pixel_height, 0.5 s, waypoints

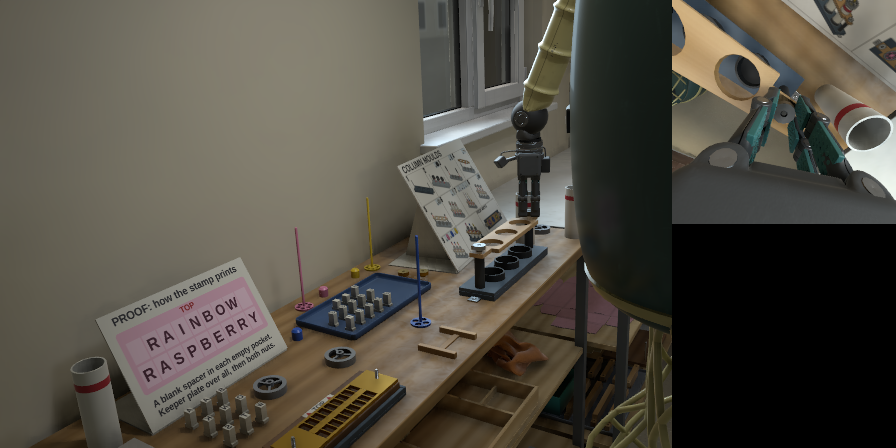R 456 433 1530, 0 100 1, 30 -1 95, 23. Camera 558, -2 27 96, 100 8 0

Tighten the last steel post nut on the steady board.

R527207126500549501488
